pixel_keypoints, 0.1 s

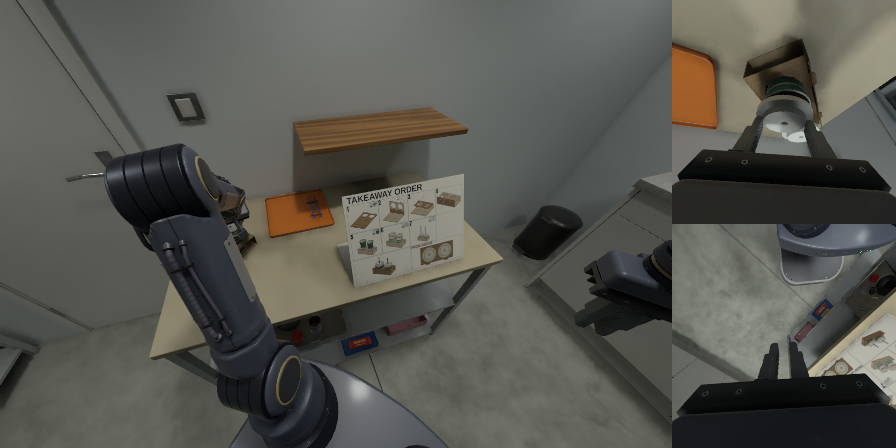R 394 149 341, 0 71 70, -87 -35 35, 14. L -367 4 775, -38 33 86, -80 34 -49, 59. Base. Camera 664, 0 -71 -70

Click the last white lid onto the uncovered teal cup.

R839582499 L396483511384506508404497504 B500500500
